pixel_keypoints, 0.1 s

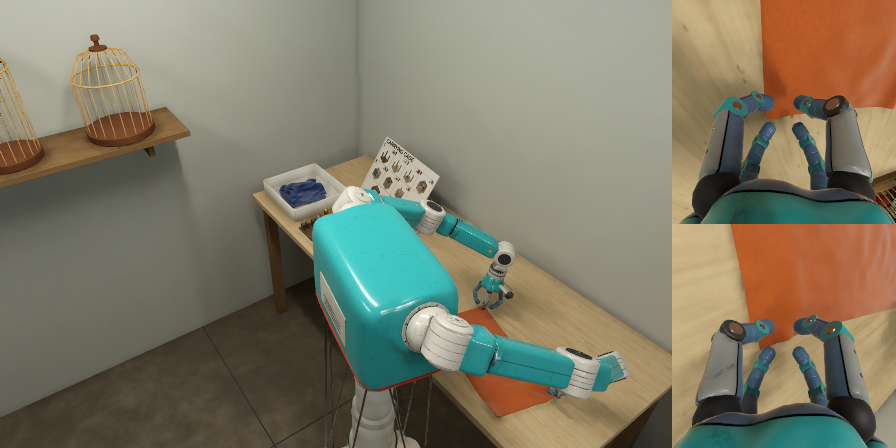R 650 482 1528, -41 47 78, 51 -59 62, 33, tips 0 -23 123, 23 0 123, 0 23 123, -23 0 123. L 532 284 1821, -16 85 49, -41 40 -82, 32, tips 0 23 123, 23 0 123, 0 -23 123, -23 0 123. Base. Camera 1353, -2 -81 -59

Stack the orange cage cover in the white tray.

R747722497715745499718729496t500500500i500500500m500500500r499500500 L658575500646619503649610498t500500500i500500500m500500500r500500500 B500500500
